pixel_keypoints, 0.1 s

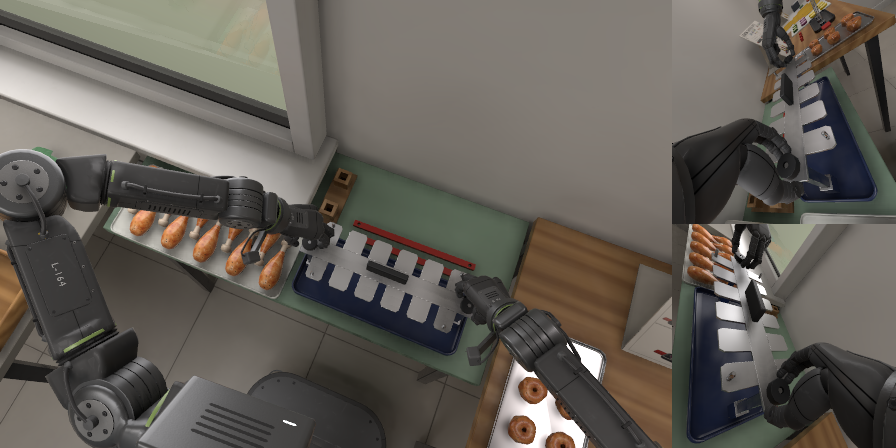R 242 147 918, 3 36 93, -32 -88 35, 36, tips 13 15 104, 20 63 105, 5 64 105, -8 33 54, -18 33 49. L -52 35 966, 1 35 94, -100 6 -2, 36, tips 12 -15 105, 20 -63 105, 5 -64 106, -9 -34 55, -18 -33 49. Base. Camera 1839, -2 -35 -93

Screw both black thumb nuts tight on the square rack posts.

R650595498645636501619600497t500500500i500500500m500500500r500500501l500500501 L469493499458537494486515503t500500500i500500500m500500500r500500500l500500500 B500500500
